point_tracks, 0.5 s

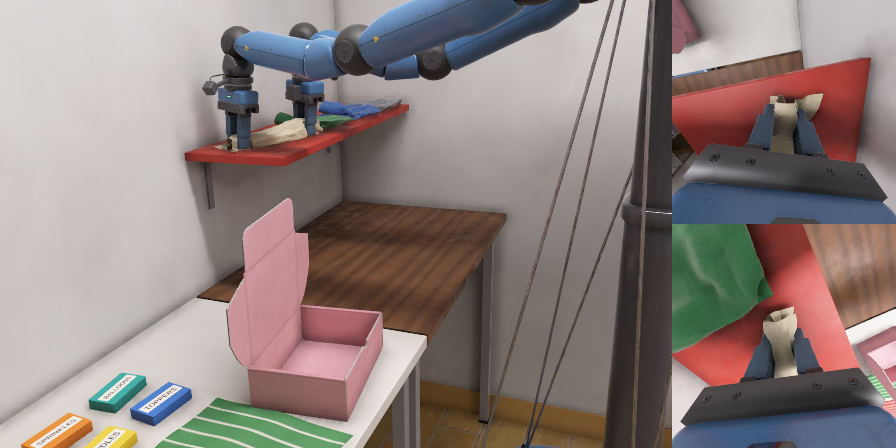R -79 -243 1623, -1 93 36, 70 26 -67, 29. L -229 -191 1484, -5 95 32, -70 -26 67, 29. Base. Camera 642, -5 -95 -31
0: (303.6, 80.4, 1.581)
1: (297.9, 126.6, 1.639)
2: (310.6, 129.6, 1.607)
10: (237.0, 89.5, 1.446)
11: (231.0, 139.7, 1.501)
12: (243.6, 143.3, 1.468)
base: (0.000, 0.000, 0.000)

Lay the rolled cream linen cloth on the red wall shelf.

0: (303.3, 80.8, 1.579)
1: (296.2, 126.6, 1.641)
2: (311.9, 130.3, 1.602)
10: (237.3, 89.4, 1.447)
11: (229.3, 139.1, 1.506)
12: (245.9, 143.8, 1.464)
